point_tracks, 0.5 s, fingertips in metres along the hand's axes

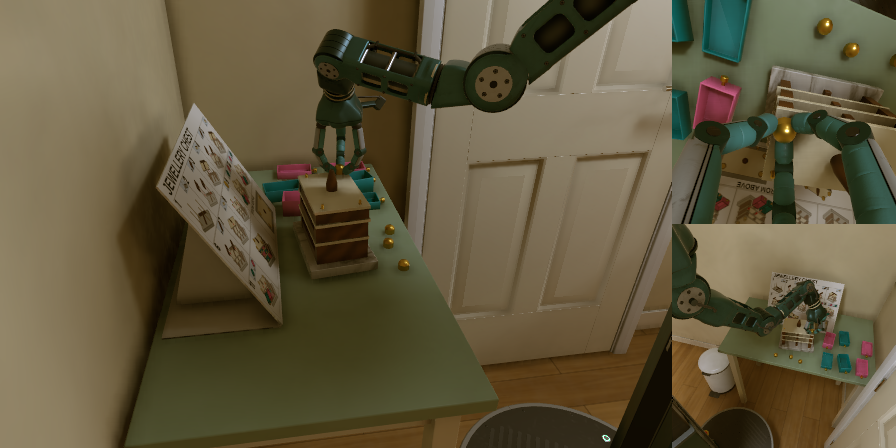R 8 -120 985, 1 87 49, -7 49 -87, 16, tips 0 -15 152, 14 8 152, -14 8 153. Base. Camera 1331, -1 -87 -49
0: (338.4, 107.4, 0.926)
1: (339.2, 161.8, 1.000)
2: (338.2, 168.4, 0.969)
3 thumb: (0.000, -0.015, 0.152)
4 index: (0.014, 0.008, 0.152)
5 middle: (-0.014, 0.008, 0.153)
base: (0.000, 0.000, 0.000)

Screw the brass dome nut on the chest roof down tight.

0: (338.3, 107.2, 0.925)
1: (342.4, 163.5, 0.990)
2: (334.5, 166.2, 0.977)
3 thumb: (0.000, -0.014, 0.151)
4 index: (0.012, 0.007, 0.150)
5 middle: (-0.012, 0.006, 0.151)
